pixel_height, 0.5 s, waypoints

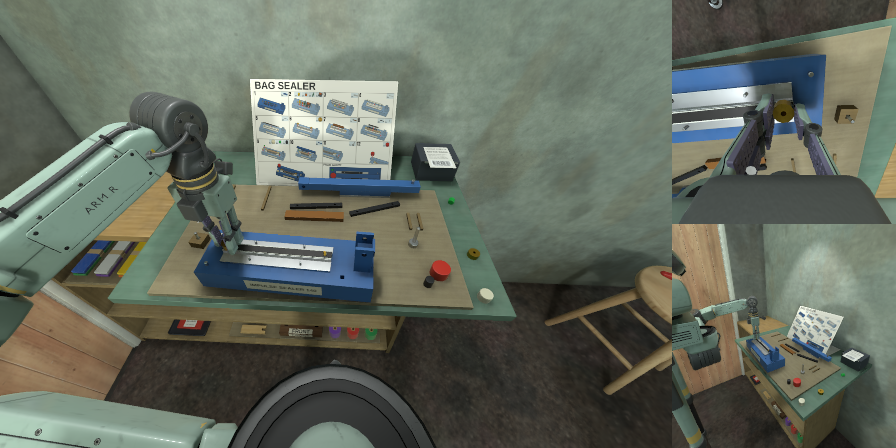R -224 408 343, 0 100 0, -98 0 21, 25. Base. Camera 520, 0 73 69, 100 0 0

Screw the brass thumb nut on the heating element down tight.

R225238113500397500515 B500500500
